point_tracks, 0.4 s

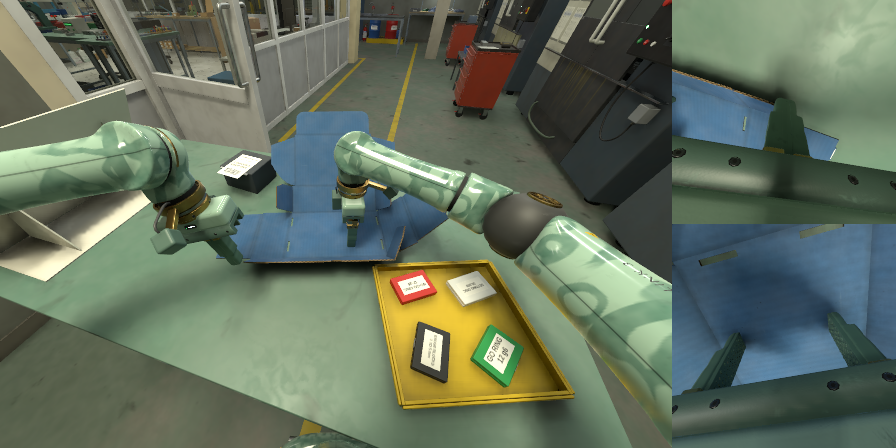R 36 10 582, 0 69 72, 2 72 -69, 90. L -191 63 423, 24 70 67, -97 19 15, 0. Base. Head 0 46. Camera 440, 0 -69 -72
0: (351.2, 189.7, 0.496)
1: (347.6, 212.2, 0.620)
2: (350.5, 243.2, 0.544)
10: (190.7, 208.8, 0.342)
11: (228.8, 257.0, 0.424)
12: (238.3, 255.3, 0.421)
base: (0.000, 0.000, 0.000)
head: (-0.001, 0.803)

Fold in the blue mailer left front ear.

0: (351.0, 191.7, 0.500)
1: (347.5, 213.7, 0.624)
2: (350.3, 244.7, 0.548)
10: (211.7, 226.7, 0.379)
11: (242.8, 268.4, 0.460)
12: (251.9, 266.8, 0.457)
head: (0.001, 0.803)
